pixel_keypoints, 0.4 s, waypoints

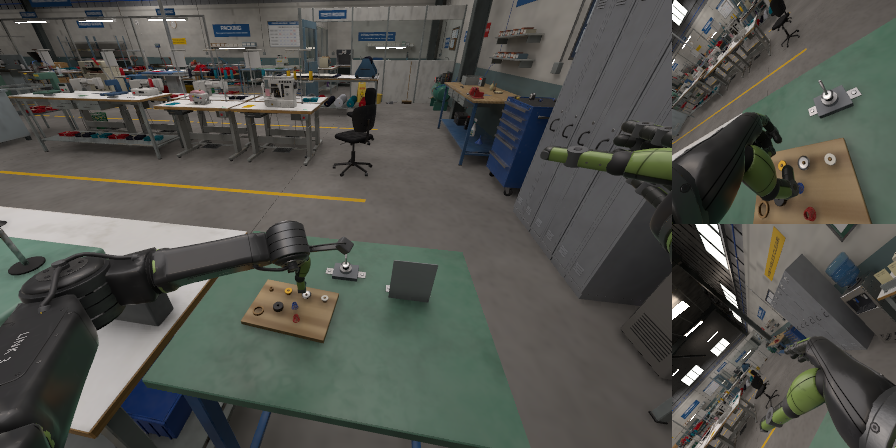R 292 -91 305, -32 -53 78, 94 -27 21, 96, tips 15 -12 123, 21 106 124, 4 106 125, -13 107 122, -28 104 102. L -81 134 657, -2 82 57, 10 57 -82, 23, tips 16 -21 107, 16 -73 108, 6 -44 74, -10 -40 66, -21 -39 60. Base. Camera 538, 0 -84 -54

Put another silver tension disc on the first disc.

R890446503 L461538516464606509464583518t500500500i500500500m500500500r500500500l500500499 B500500500
